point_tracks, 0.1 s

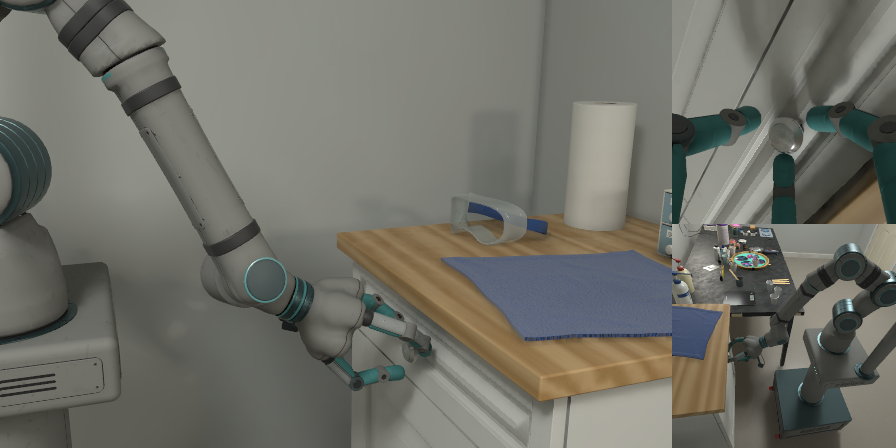R 101 183 1015, 81 42 40, 47 -88 -4, 47, tips 0 -34 179, 29 17 179, -29 17 179. Camera 1219, 0 -97 -24
0: (337.7, 318.9, 0.967)
1: (393.7, 369.2, 1.017)
2: (415.8, 328.8, 1.014)
3: (0.000, -0.034, 0.179)
4: (0.029, 0.017, 0.179)
5: (-0.029, 0.017, 0.179)

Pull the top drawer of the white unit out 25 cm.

0: (340.6, 320.6, 0.970)
1: (396.2, 370.7, 1.019)
2: (418.4, 330.2, 1.017)
3: (0.000, -0.033, 0.178)
